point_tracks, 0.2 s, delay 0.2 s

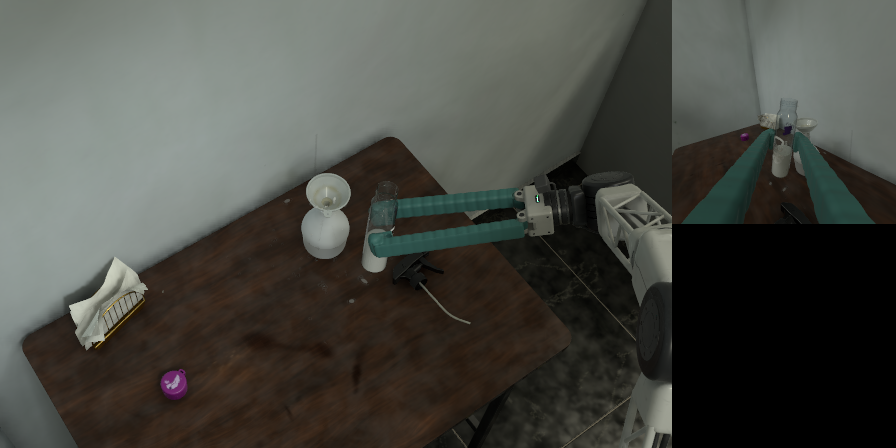R 86 9 1778, -97 12 19, 4 -73 68, 48. Camera 1700, 4 -52 -85
0: (445.9, 220.1, 1.755)
1: (381.3, 241.5, 1.755)
2: (381.7, 214.6, 1.801)

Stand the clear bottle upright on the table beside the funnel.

0: (459.1, 188.5, 1.796)
1: (398.3, 214.8, 1.801)
2: (395.0, 187.5, 1.835)
